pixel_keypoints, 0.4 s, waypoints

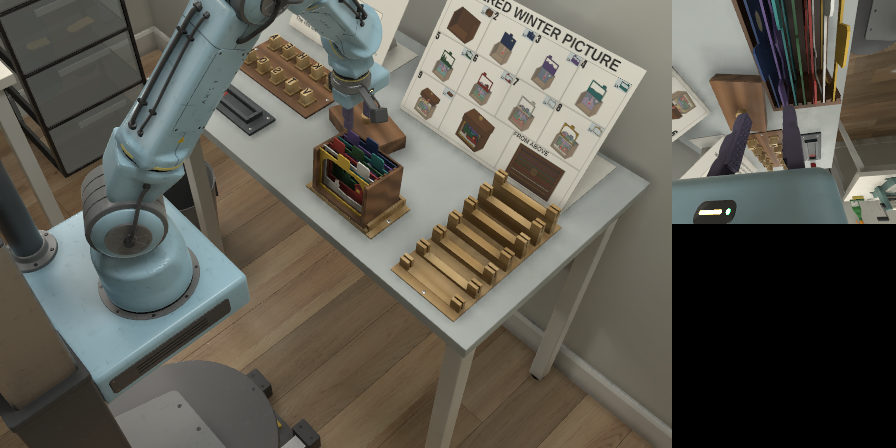R 27 -187 1307, 1 64 77, -74 53 -42, 38. Camera 1040, -1 -64 -77

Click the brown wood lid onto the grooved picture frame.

R525254603534317595513337597
